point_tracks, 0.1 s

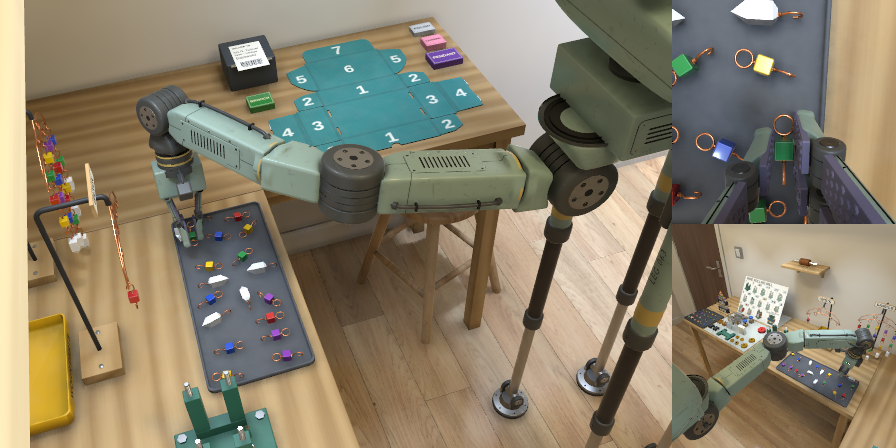R -269 15 1318, 7 84 54, -94 24 -24, 13. Base. Camera 983, -4 -71 -71
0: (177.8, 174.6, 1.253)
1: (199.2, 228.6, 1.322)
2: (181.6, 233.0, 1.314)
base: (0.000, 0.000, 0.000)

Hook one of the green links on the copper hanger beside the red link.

0: (181.5, 172.0, 1.214)
1: (193.9, 228.6, 1.285)
2: (179.2, 233.2, 1.270)
